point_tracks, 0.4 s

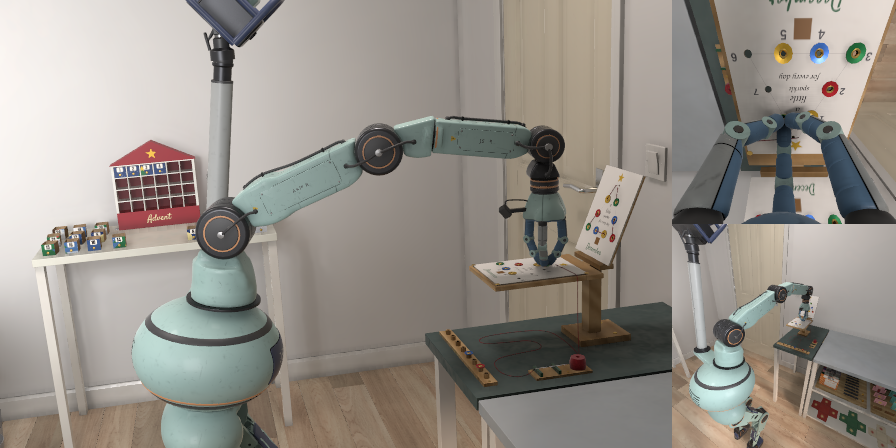R 455 76 1724, 6 97 23, 35 -24 91, 3, tips 0 -9 147, 9 4 147, -9 5 147. Base. Camera 1517, -7 -97 -24
0: (543.5, 203.9, 1.696)
1: (543.1, 259.2, 1.713)
2: (544.3, 256.2, 1.735)
3: (0.000, -0.009, 0.147)
4: (0.009, 0.004, 0.147)
5: (-0.009, 0.005, 0.147)
base: (0.000, 0.000, 0.000)

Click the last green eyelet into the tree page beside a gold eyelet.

0: (543.5, 209.1, 1.699)
1: (543.2, 264.0, 1.718)
2: (544.2, 261.4, 1.736)
3: (0.000, 0.000, 0.142)
4: (-0.003, -0.002, 0.140)
5: (0.003, -0.002, 0.140)
